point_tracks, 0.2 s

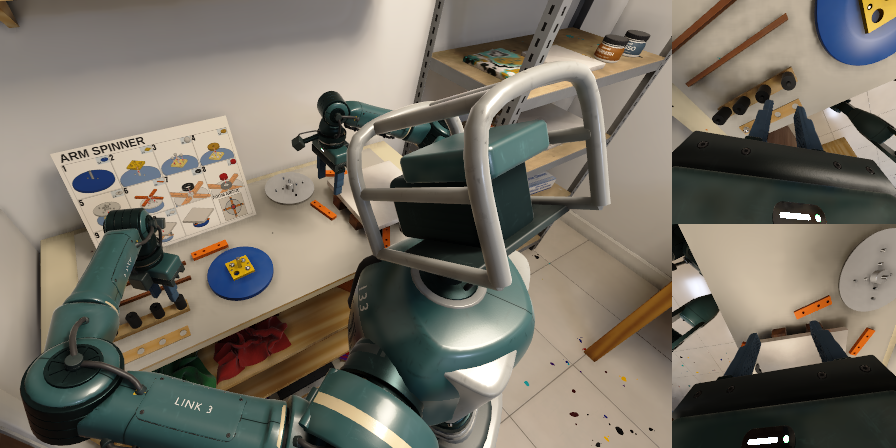R -17 -113 931, -5 71 71, -55 -61 57, 70. L -372 151 755, -5 70 71, 98 17 -10, 30. Base. Camera 771, 5 -70 -71
0: (330.4, 141.8, 0.847)
1: (337.7, 190.1, 0.906)
2: (319.8, 171.9, 0.957)
10: (145.4, 257.4, 0.670)
11: (174.6, 294.6, 0.753)
12: (153.0, 290.2, 0.757)
base: (0.000, 0.000, 0.000)

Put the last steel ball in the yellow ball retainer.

0: (330.4, 141.8, 0.847)
1: (337.8, 190.1, 0.906)
2: (319.9, 172.0, 0.957)
10: (116.8, 274.7, 0.639)
11: (150.5, 311.7, 0.721)
12: (128.2, 306.9, 0.726)
